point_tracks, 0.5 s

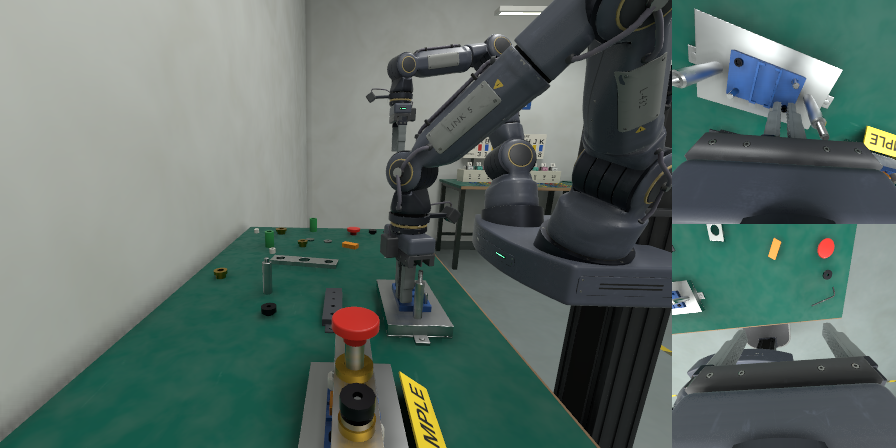R 187 -230 967, -1 97 23, 4 -23 97, 110. L 125 128 589, -1 97 24, 23 24 -94, 8. Base. Camera 314, 1 -97 -23
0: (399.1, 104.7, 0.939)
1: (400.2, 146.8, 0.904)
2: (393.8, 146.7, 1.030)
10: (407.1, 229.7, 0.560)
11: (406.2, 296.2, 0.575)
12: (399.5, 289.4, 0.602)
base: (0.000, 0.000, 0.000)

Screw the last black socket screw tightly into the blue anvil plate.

0: (399.2, 104.7, 0.939)
1: (400.3, 146.8, 0.904)
2: (393.8, 146.7, 1.030)
10: (406.9, 229.9, 0.559)
11: (409.8, 298.2, 0.568)
12: (396.1, 288.3, 0.607)
